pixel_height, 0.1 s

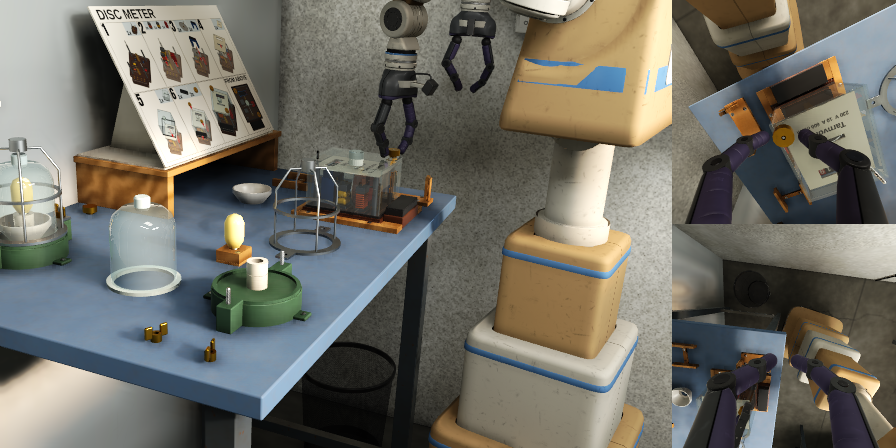R 282 183 1537, 0 100 0, 95 0 -30, 15, tips 0 -16 146, 0 15 147. L 125 288 1365, 0 100 0, -69 0 -72, 32, tips 0 25 146, 0 -24 146. Base. Camera 413, 2 31 95, 100 -5 0

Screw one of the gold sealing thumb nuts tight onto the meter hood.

R466084230500500500499t500499500i500500500 L393147125500438500499t500500500i500500500 B500500500
